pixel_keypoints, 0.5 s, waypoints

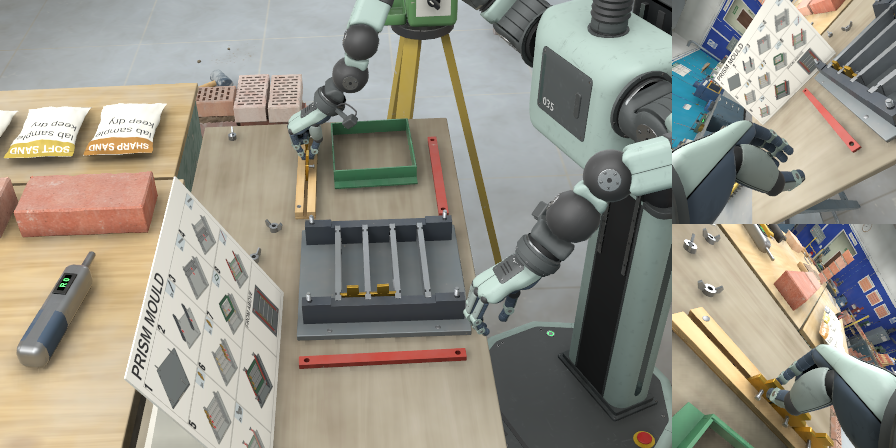R -61 -142 1796, 4 77 64, -100 3 4, 0, tips 13 30 104, 14 44 105, 5 37 54, -8 34 49. L 227 136 1279, 4 78 62, 98 -17 14, 22, tips 13 -22 105, 17 -57 105, 3 -56 105, -11 -57 102. Base. Camera 1065, -5 -78 -63

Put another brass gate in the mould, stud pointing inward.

R464302490473378490464379490t501510497i502489496m500501498r500500499 L660545500666634499642641500t500500500m500500500r500500500 B500500500
